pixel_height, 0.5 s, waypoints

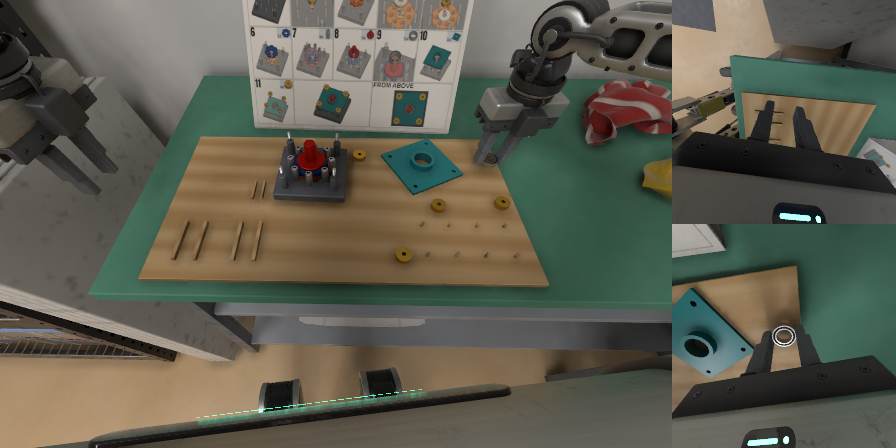R 288 357 394, 0 100 0, 100 0 7, 31. L -313 264 255, 0 100 0, 14 0 99, 28. Base. Head -6 56. Camera 391, 0 83 56, 100 0 0

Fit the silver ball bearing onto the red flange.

R398131100500500500469 L095174127500500500499 B500500500
